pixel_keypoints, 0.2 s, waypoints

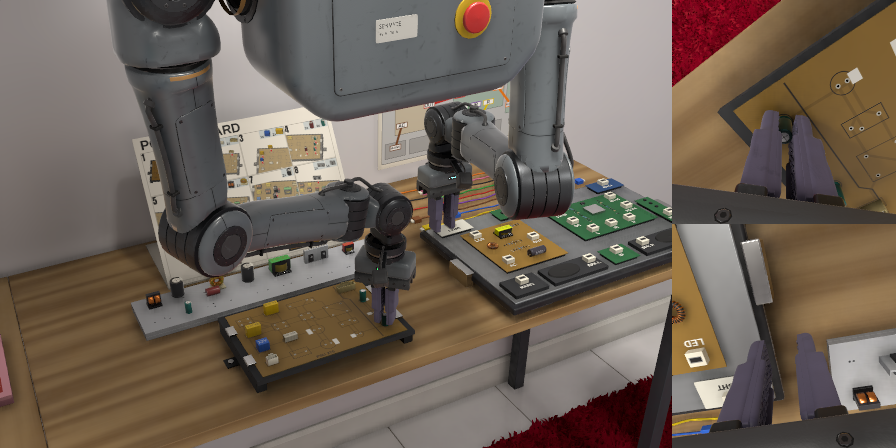R 208 -3 1535, 2 87 49, -90 23 -38, 22. L 86 157 1367, 3 87 49, -95 -14 30, 11. Base. Camera 840, -2 -87 -49

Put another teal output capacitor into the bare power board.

L548545500534629502561636498 B500500500
